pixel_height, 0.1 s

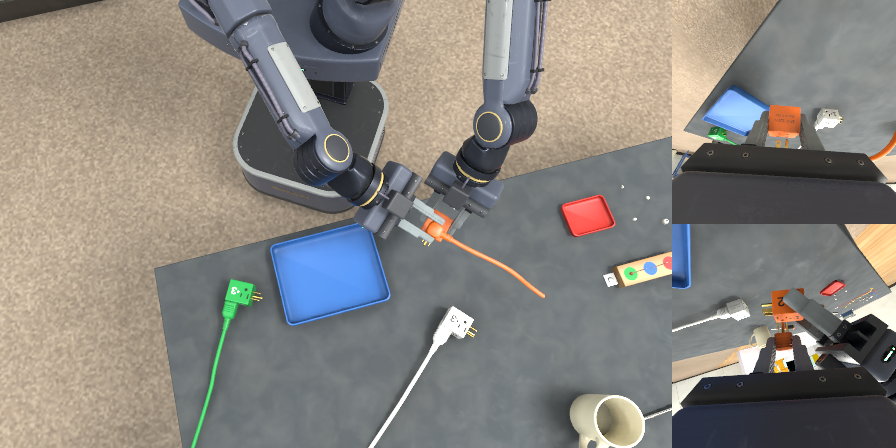R 150 772 228, 78 54 -32, 52 -29 80, 23. L 175 822 253, -28 87 -40, 84 2 -54, 40. Camera 936, -1 96 29, 100 1 0

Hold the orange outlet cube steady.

R430227160501500500477 L438221113500500500490
